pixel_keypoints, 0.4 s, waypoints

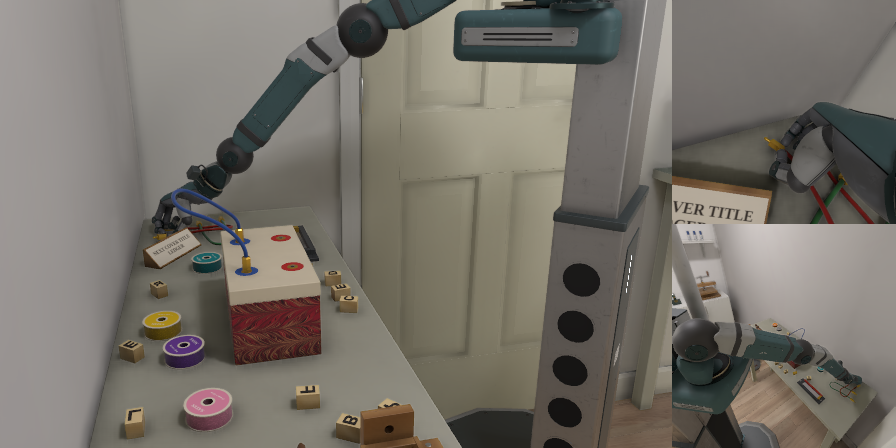R -363 33 1291, -27 96 -6, -79 -19 59, 1, tips 18 34 106, 19 57 107, 6 44 71. Base. Camera 1241, -2 -95 -32

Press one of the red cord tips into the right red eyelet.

R346441500332523501328521498t500505498i501494497m500500496 B500500500
